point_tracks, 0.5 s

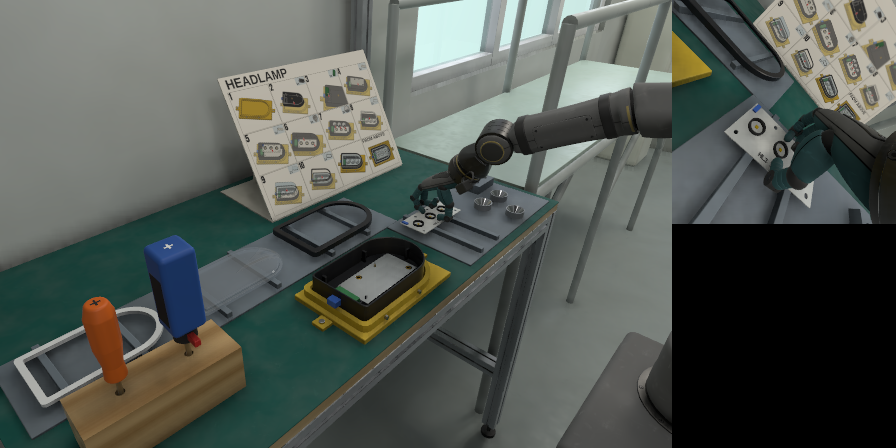R 194 -13 1002, 0 86 51, -72 -35 59, 17, tips 14 18 90, 14 59 91, 5 37 62. Base. Camera 507, 1 -86 -51
0: (436.2, 162.2, 0.941)
1: (437.5, 219.6, 0.991)
2: (422.2, 213.3, 1.013)
3: (0.014, 0.018, 0.090)
4: (0.014, 0.059, 0.091)
5: (0.005, 0.037, 0.062)
base: (0.000, 0.000, 0.000)

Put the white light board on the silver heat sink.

0: (436.2, 162.3, 0.941)
1: (435.2, 218.7, 0.994)
2: (424.5, 214.3, 1.009)
3: (0.014, 0.025, 0.090)
4: (0.016, 0.049, 0.092)
